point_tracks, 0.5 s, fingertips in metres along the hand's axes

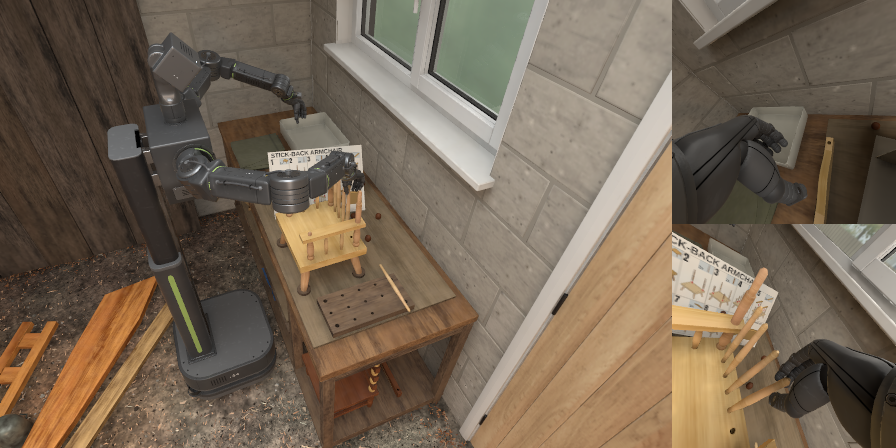R 46 -121 1419, -2 73 68, 46 -60 66, 15, tips 12 25 104, 18 53 106, 4 52 105, -11 52 102, -23 52 92. L -159 -476 1812, 12 83 55, -38 55 -75, 52, tips 13 -7 104, 17 -72 105, 3 -72 105, -10 -72 102, -23 -74 92. Base. Camera 1243, 2 -73 -68
0: (349.5, 160.2, 1.338)
1: (345.8, 191.4, 1.408)
2: (350.2, 186.0, 1.431)
3 thumb: (0.012, 0.025, 0.104)
4 index: (0.018, 0.053, 0.106)
5 middle: (0.004, 0.052, 0.105)
6 ring: (-0.011, 0.052, 0.102)
7 little: (-0.023, 0.052, 0.092)
10: (295.2, 90.8, 1.747)
11: (296.3, 120.4, 1.785)
12: (303.3, 114.8, 1.839)
13 thumb: (0.013, -0.007, 0.104)
14 index: (0.017, -0.072, 0.105)
15 middle: (0.003, -0.072, 0.105)
16 ring: (-0.010, -0.072, 0.102)
17 little: (-0.023, -0.074, 0.092)
base: (0.000, 0.000, 0.000)

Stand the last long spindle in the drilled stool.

0: (349.8, 153.1, 1.319)
1: (345.6, 185.6, 1.386)
2: (350.9, 179.2, 1.414)
3 thumb: (0.012, 0.022, 0.104)
4 index: (0.018, 0.057, 0.105)
5 middle: (0.004, 0.056, 0.105)
6 ring: (-0.011, 0.058, 0.102)
7 little: (-0.023, 0.058, 0.092)
10: (295.2, 90.8, 1.747)
11: (296.2, 120.4, 1.785)
12: (303.3, 114.8, 1.839)
